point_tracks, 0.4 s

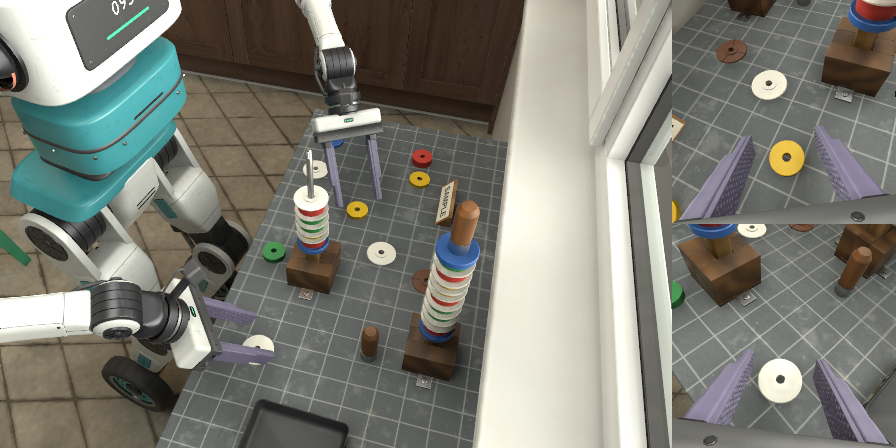R -131 184 922, 58 29 76, 43 69 -59, 68. L 44 -53 1122, 16 97 18, -97 19 -17, 68. Base. Camera 870, 0 -65 -76
0: (198.2, 324.6, 0.830)
1: (245.4, 314.7, 0.947)
2: (264.0, 358.1, 0.896)
10: (347.6, 135.9, 1.100)
11: (335.8, 200.4, 1.114)
12: (378.2, 192.2, 1.129)
base: (0.000, 0.000, 0.000)

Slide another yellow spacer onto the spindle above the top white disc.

0: (198.2, 324.5, 0.830)
1: (245.5, 314.6, 0.947)
2: (264.0, 358.0, 0.896)
10: (346.5, 144.0, 1.118)
11: (335.3, 207.4, 1.133)
12: (377.1, 199.0, 1.147)
